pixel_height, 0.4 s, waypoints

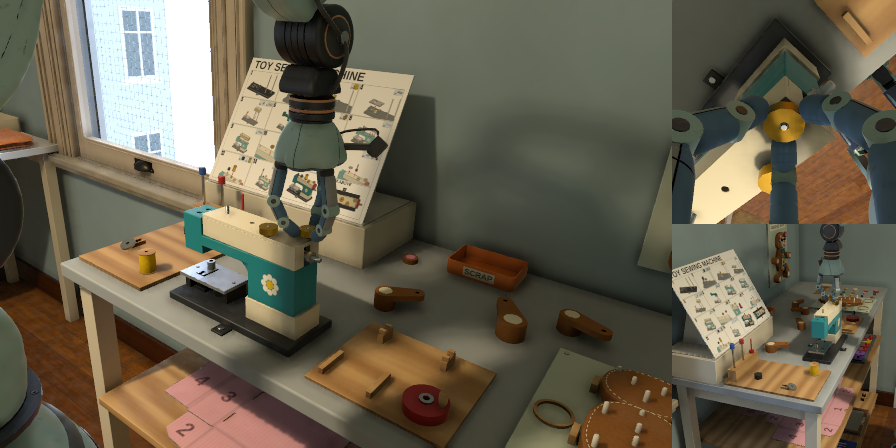R -26 271 670, 0 100 0, -40 0 -92, 23, tips 0 -19 147, 17 10 147, -16 9 147. Base. Camera 435, 2 37 93, 100 -5 0

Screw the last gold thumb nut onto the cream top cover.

R307227163500485500482t500524485i470484479m529483478 B500501500
